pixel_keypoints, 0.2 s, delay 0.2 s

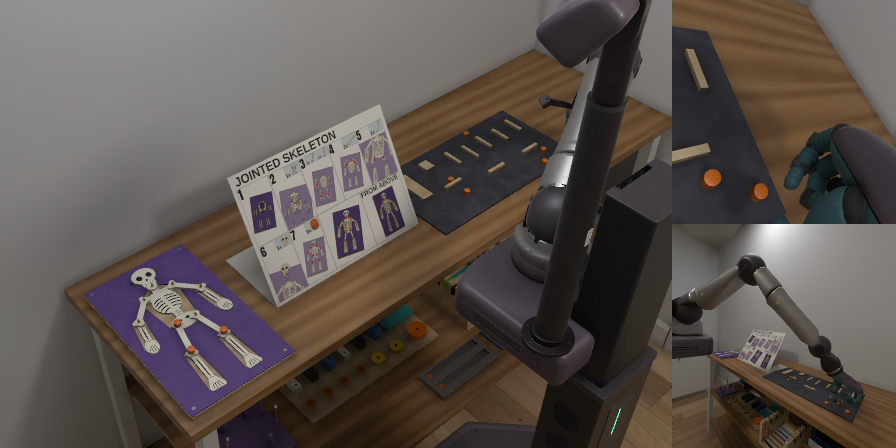R 597 -210 2226, -1 75 66, 19 -65 74, 12, tips 17 28 106, 18 66 108, 6 44 75, -10 41 65, -22 39 59. Base. Camera 1364, 0 -75 -66

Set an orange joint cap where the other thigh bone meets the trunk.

R738319502730382503730373501t500500500i500500500m500500500r500500500l501500499 B500500500
